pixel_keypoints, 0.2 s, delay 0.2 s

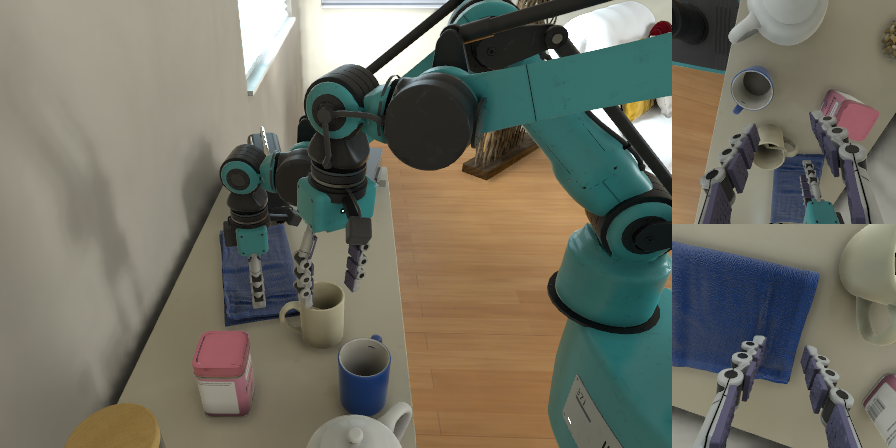R -149 125 942, 0 84 55, 20 54 -82, 42. L -8 82 665, -6 82 57, -87 23 -44, 59. Camera 677, -1 -84 -54

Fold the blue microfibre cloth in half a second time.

R419551517423610514426642515 L562485367528634368581592385
